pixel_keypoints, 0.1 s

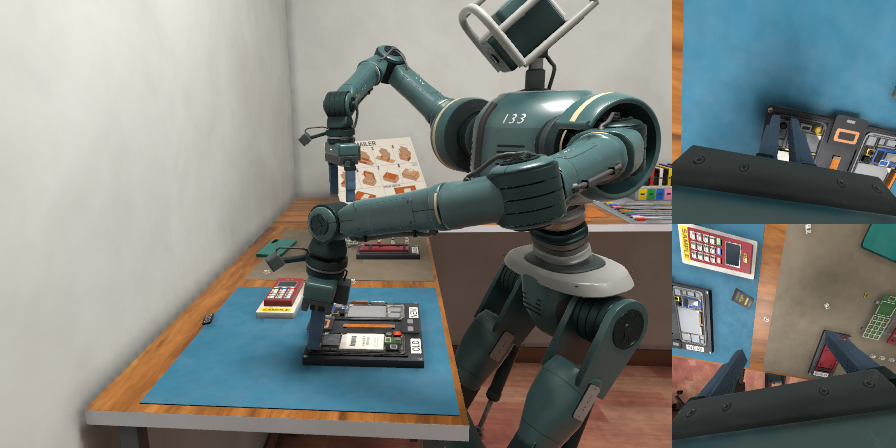R 15 -75 1243, 3 97 23, -31 -21 93, 110. L -36 196 872, -14 96 26, 12 -24 96, 13. Base. Camera 429, -4 -97 -23

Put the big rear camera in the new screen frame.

L488567498480659496477670501 B500500500
